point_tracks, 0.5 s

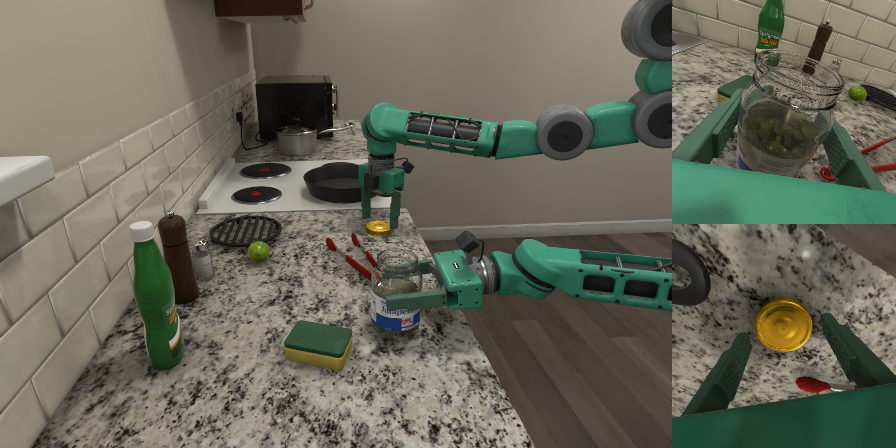R 112 -10 1104, 2 92 40, 68 28 -68, 83. L 87 105 718, -99 13 4, -1 -40 92, 83. Base. Camera 459, -2 -92 -40
0: (379.9, 173.7, 1.056)
1: (364.2, 213.6, 1.139)
2: (394.4, 224.7, 1.069)
10: (459.7, 277.0, 0.713)
11: (383.6, 270.6, 0.765)
12: (391.3, 303.7, 0.671)
base: (0.000, 0.000, 0.000)

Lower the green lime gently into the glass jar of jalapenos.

0: (372.1, 165.3, 1.026)
1: (350.2, 207.4, 1.096)
2: (387.4, 215.8, 1.058)
10: (459.3, 276.8, 0.713)
11: (383.8, 273.0, 0.758)
12: (390.3, 300.4, 0.679)
